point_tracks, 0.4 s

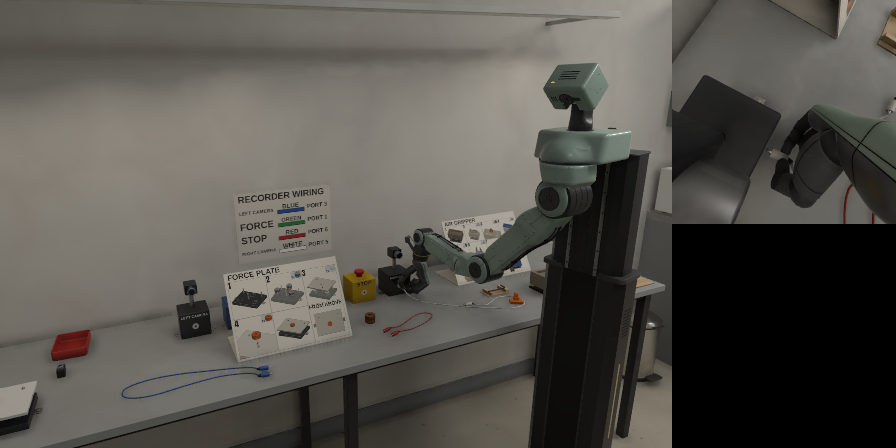R 287 285 2064, -66 74 12, 71 57 42, 1, tips 23 40 129, 25 66 131, 8 54 76, -14 52 68. Base. Camera 1707, -3 -96 -28
0: (421.7, 269.4, 2.050)
1: (400.8, 288.6, 2.060)
2: (404.0, 291.1, 2.068)
3: (0.023, 0.040, 0.129)
4: (0.025, 0.066, 0.131)
5: (0.008, 0.054, 0.076)
6: (-0.014, 0.052, 0.068)
base: (0.000, 0.000, 0.000)

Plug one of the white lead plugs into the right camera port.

0: (421.0, 268.8, 2.056)
1: (400.2, 288.0, 2.066)
2: (403.2, 290.4, 2.074)
3: (0.025, 0.050, 0.125)
4: (0.027, 0.057, 0.126)
6: (-0.014, 0.052, 0.067)
